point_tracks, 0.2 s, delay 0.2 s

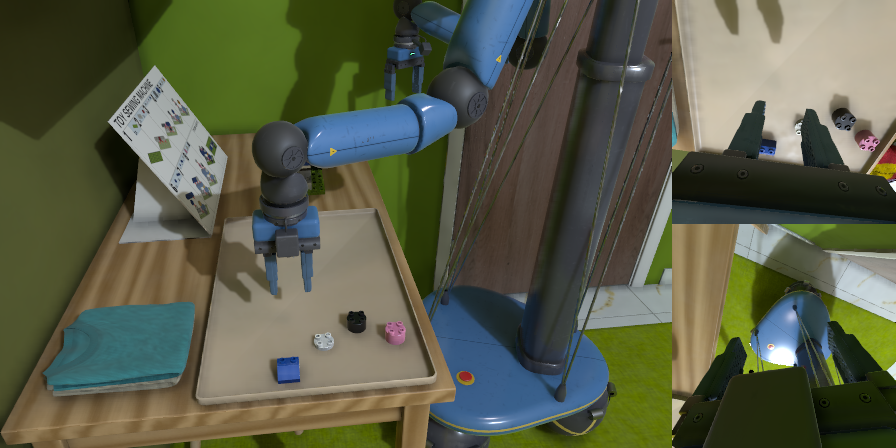R 189 -370 1426, 2 86 51, 78 -33 53, 94. L -71 91 798, 2 86 51, 99 -7 9, 41. Base. Camera 574, -2 -86 -51
0: (404.7, 46.4, 1.365)
1: (387.6, 94.8, 1.396)
2: (416.7, 87.1, 1.456)
10: (284.4, 214.9, 0.736)
11: (309.0, 279.6, 0.801)
12: (269.8, 282.9, 0.795)
base: (0.000, 0.000, 0.000)

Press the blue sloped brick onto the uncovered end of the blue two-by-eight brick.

10: (280.5, 257.4, 0.669)
11: (307.4, 324.5, 0.734)
12: (264.5, 328.5, 0.728)
